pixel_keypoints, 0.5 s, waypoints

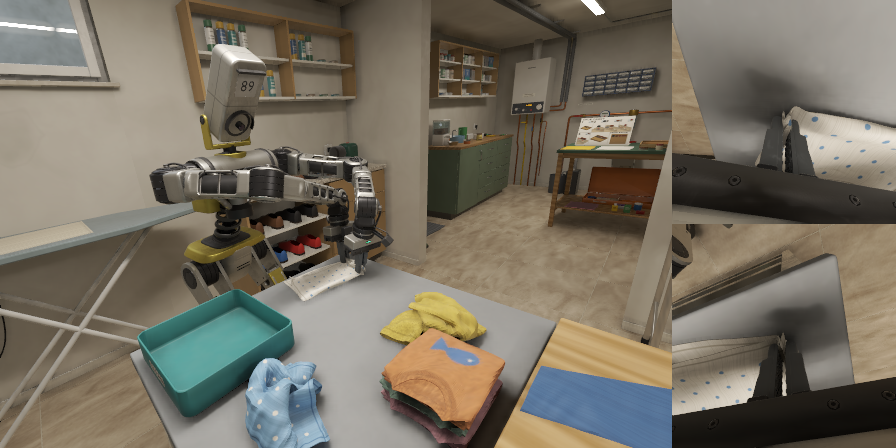R 30 118 1049, 15 98 16, 80 -21 56, 6. L 76 140 975, -5 90 43, -81 21 -54, 5. Base. Camera 460, -7 -95 -31

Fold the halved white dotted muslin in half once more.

R502498497505551500509549494 L525513497518566495526562500 B500500500
